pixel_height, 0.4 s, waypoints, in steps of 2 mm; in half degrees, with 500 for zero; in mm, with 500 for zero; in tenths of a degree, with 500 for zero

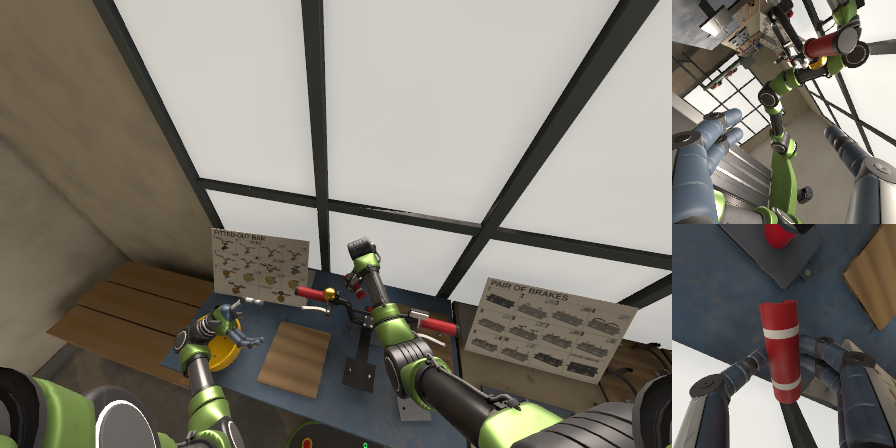R 78 812 483, -28 95 -12, -81 -30 -51, 29, tips 0 -23 145, 12 22 146, -12 22 146. L -230 671 276, 98 -15 -13, 0 -64 77, 90, tips 0 54 146, 12 -53 147, -12 -53 147. Base. Camera 1703, 0 69 72, 100 0 0

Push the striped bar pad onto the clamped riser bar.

R373284521514474506485t500514495i500487496m500487496 L257321516500500500501t500500500i500500500m500500500
